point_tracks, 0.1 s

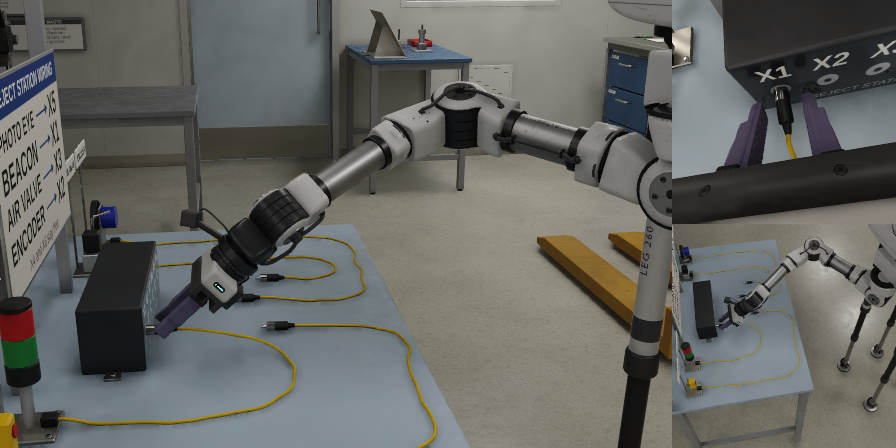R -245 141 1171, -73 67 10, -14 -30 94, 34. Base. Camera 549, 0 -95 -30
0: (224.8, 265.5, 1.159)
1: (163.6, 328.8, 1.145)
2: (165.7, 313.4, 1.196)
base: (0.000, 0.000, 0.000)

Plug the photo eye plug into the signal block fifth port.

0: (236.3, 255.1, 1.158)
1: (175.3, 318.5, 1.145)
2: (176.9, 303.5, 1.195)
